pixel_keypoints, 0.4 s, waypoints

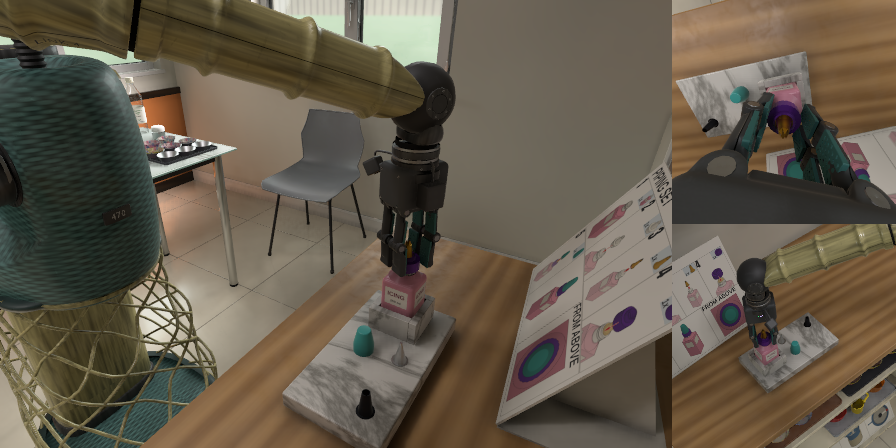R 108 46 631, 1 89 46, 88 -23 43, 38. Camera 488, 0 -89 -46

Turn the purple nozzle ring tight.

R576433503552538535586548468
